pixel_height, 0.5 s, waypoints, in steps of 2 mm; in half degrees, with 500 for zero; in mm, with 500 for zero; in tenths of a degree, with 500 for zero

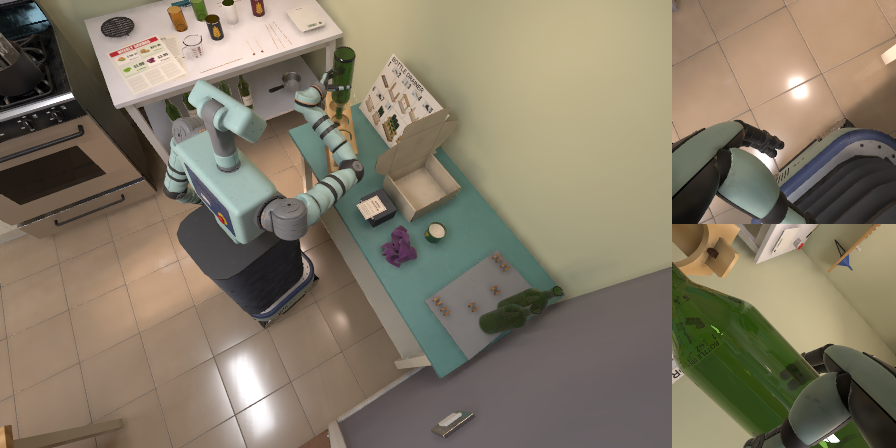R 70 842 1004, 96 3 28, -28 -2 96, 65, tips 13 0 105, 18 80 106, 4 76 106. L -471 1568 763, 64 62 -46, 42 -78 -46, 81, tips 13 10 103, 18 -89 104, 3 -90 105. Base. Camera 2036, 4 90 43, 100 -4 0

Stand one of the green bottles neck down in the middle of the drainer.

R343104535499500498485t501536498i498478501m500486498 L235219234500500500500t500500500i500500500m500500500 B500500500
